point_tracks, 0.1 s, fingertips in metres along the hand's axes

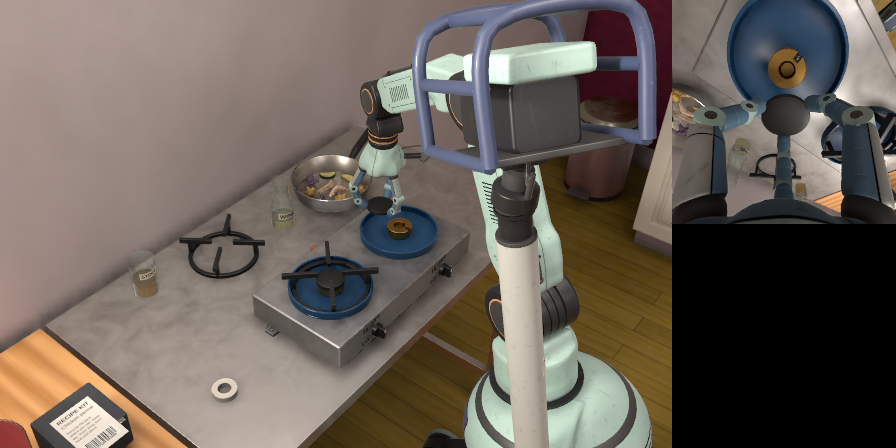R 96 -46 1647, 1 79 62, -46 55 -70, 51, tips 0 -31 146, 30 17 146, -30 17 146. Base. Camera 1137, -1 -79 -62
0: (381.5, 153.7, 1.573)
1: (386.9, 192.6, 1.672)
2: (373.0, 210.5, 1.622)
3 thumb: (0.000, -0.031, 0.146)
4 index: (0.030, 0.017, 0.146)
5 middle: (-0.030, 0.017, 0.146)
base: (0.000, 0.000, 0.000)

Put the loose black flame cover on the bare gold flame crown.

0: (383.2, 154.5, 1.574)
1: (387.1, 195.1, 1.668)
2: (376.2, 209.2, 1.629)
3 thumb: (0.000, -0.020, 0.142)
4 index: (0.013, 0.008, 0.140)
5 middle: (-0.013, 0.010, 0.140)
